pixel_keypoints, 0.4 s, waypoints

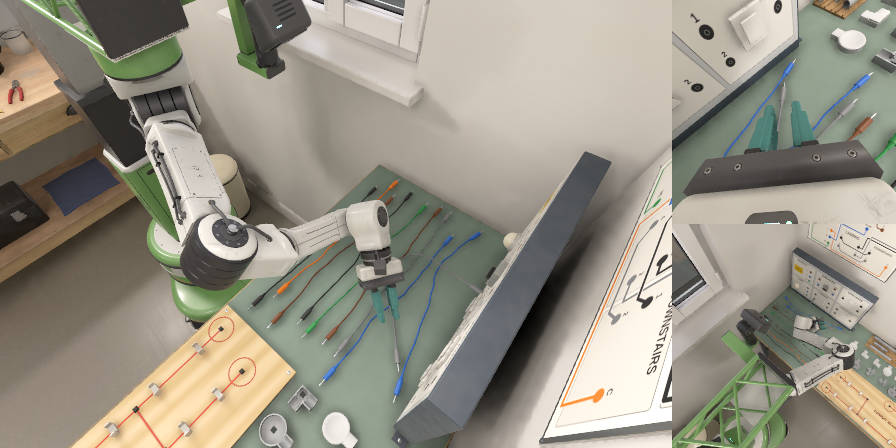R 118 205 767, 21 97 9, -97 22 -13, 23. Base. Camera 1691, -2 -58 -81

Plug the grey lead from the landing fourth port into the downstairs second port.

R560614522569688516551689524
